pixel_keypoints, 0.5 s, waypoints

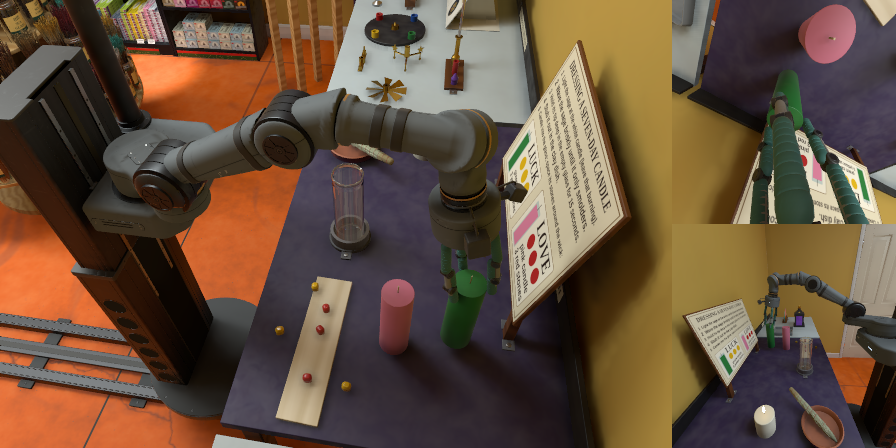R 225 99 827, 23 69 69, -89 -14 44, 57. Base. Camera 914, -5 -65 -76

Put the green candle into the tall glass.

R557359500588440513553445493 B500500500
